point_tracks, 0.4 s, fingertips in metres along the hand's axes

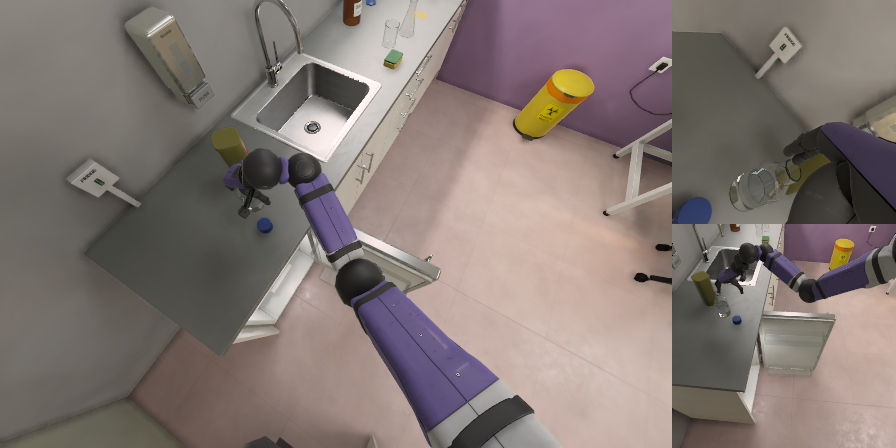R -246 -87 669, 3 27 96, -90 -42 14, 93, tips 15 -10 122, 24 103 119, 6 105 123, -9 32 78, -19 32 71. Base. Camera 1704, 0 -38 -92
0: (229.1, 172.6, 0.553)
1: (265.6, 200.6, 0.661)
2: (232.0, 184.7, 0.677)
3 thumb: (0.015, -0.010, 0.122)
4 index: (0.024, 0.103, 0.119)
5 middle: (0.006, 0.105, 0.123)
6 ring: (-0.009, 0.032, 0.078)
7 little: (-0.019, 0.032, 0.071)
base: (0.000, 0.000, 0.000)

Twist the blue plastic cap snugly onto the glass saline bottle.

0: (232.3, 183.4, 0.567)
1: (266.5, 211.9, 0.671)
2: (232.3, 198.2, 0.686)
5 middle: (0.005, 0.105, 0.123)
7 little: (-0.018, 0.033, 0.071)
